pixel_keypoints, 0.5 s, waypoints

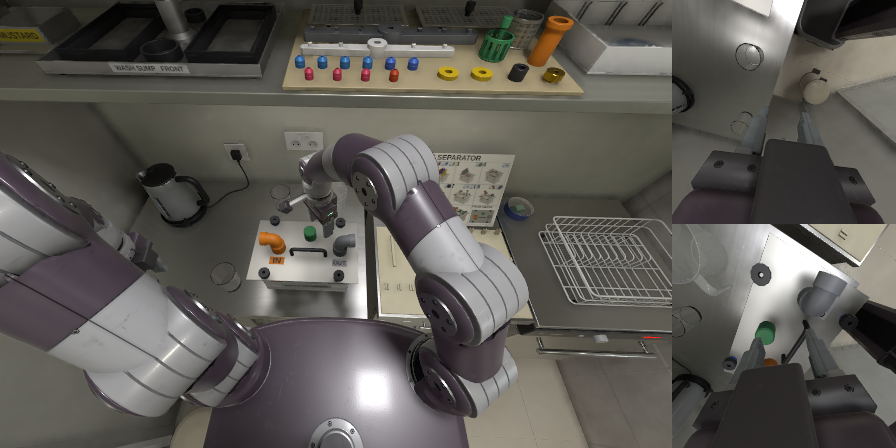R -42 2 759, 0 55 83, 58 68 -45, 60. L -393 121 570, 0 55 84, 13 83 -54, 44. Base. Camera 904, 0 -55 -83

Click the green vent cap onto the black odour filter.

R499467467497489477501525466 L282545499317603499324561499 B500500500
